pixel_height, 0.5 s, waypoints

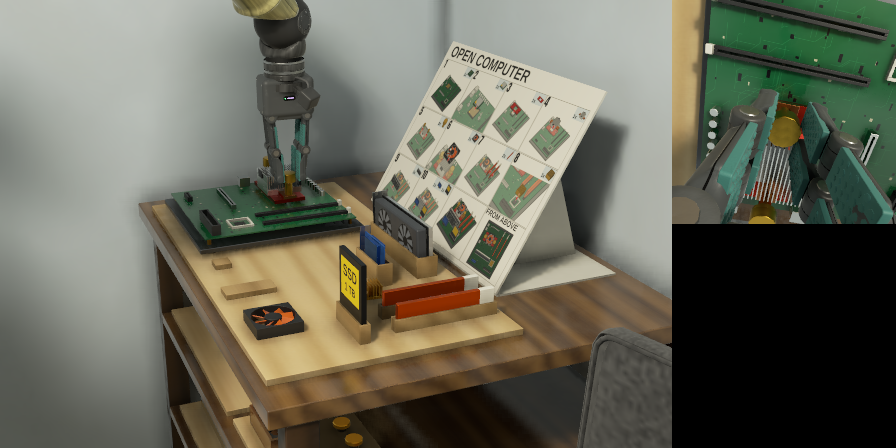R -82 450 1481, 1 100 1, -96 1 -28, 21. Camera 544, 0 35 94, 100 1 0

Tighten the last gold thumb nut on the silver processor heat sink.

R287166094499524500479
